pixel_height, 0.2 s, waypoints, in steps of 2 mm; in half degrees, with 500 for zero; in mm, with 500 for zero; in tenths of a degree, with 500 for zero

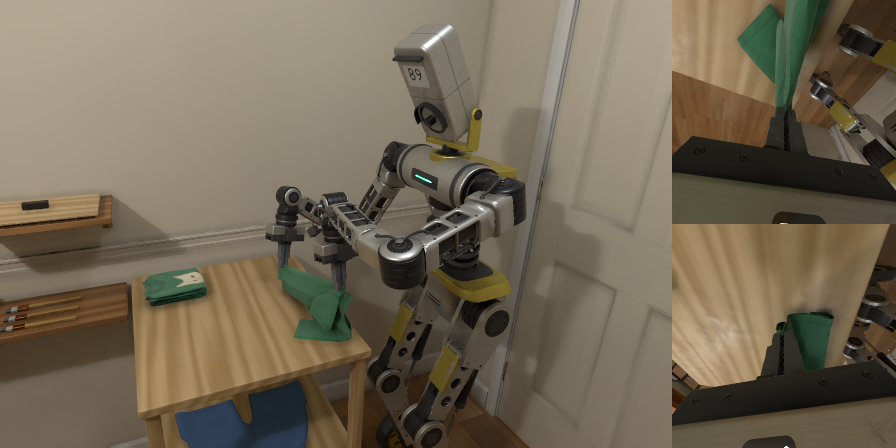R -149 618 1246, -7 97 -25, 82 20 53, 3. L 23 559 1009, 9 99 -14, 84 0 55, 3. Base. Camera 1488, 1 36 93, 100 -2 0

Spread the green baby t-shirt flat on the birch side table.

R282262435499499499497 L340282466499499499497 B500500500
